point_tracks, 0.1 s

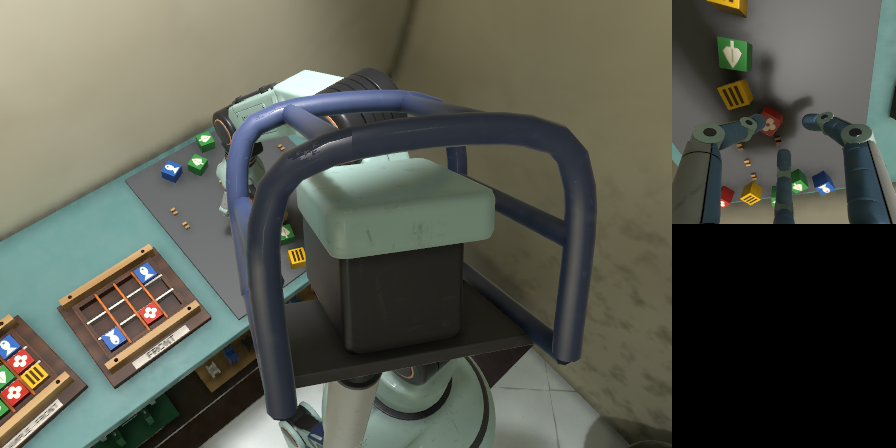R -201 -50 1225, -13 51 85, -99 -6 -12, 48, tips 0 -32 146, 28 16 146, -27 16 146. Base. Camera 1132, 12 -50 -85
0: (240.1, 166.3, 1.123)
1: (256.6, 200.8, 1.229)
2: (224.4, 198.7, 1.221)
3: (0.000, -0.032, 0.146)
4: (0.028, 0.016, 0.146)
5: (-0.027, 0.016, 0.146)
base: (0.000, 0.000, 0.000)

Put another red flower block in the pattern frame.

0: (247.8, 162.2, 1.149)
1: (263.6, 196.2, 1.255)
2: (232.1, 193.6, 1.248)
3: (0.000, -0.031, 0.146)
